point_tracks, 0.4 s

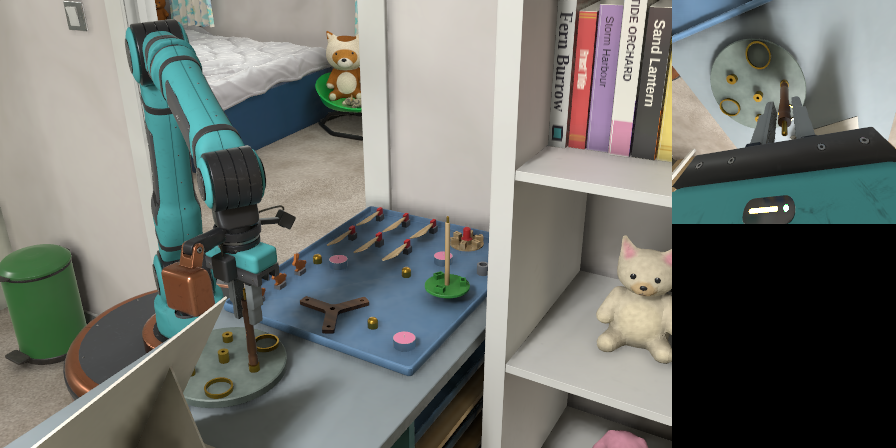R -137 137 1130, 6 91 42, 78 22 -59, 23. Camera 1494, -6 -91 -42
0: (238.2, 242.3, 1.079)
1: (237.2, 307.4, 1.142)
2: (256.7, 315.5, 1.117)

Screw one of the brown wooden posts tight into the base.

0: (238.1, 242.0, 1.079)
1: (233.3, 314.6, 1.123)
2: (259.9, 308.0, 1.136)
